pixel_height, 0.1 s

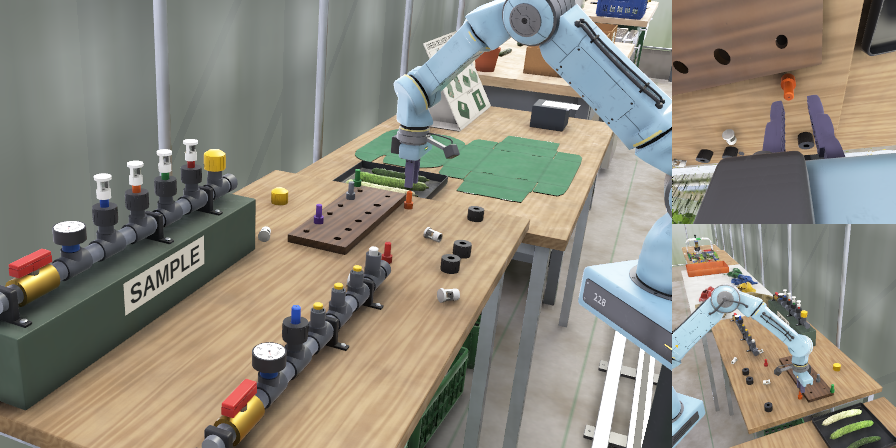R 183 508 1525, 1 100 -1, 41 0 91, 24. Base. Camera 571, 2 37 93, 100 -5 0

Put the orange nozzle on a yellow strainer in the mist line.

R409181061501499500500 B500500500
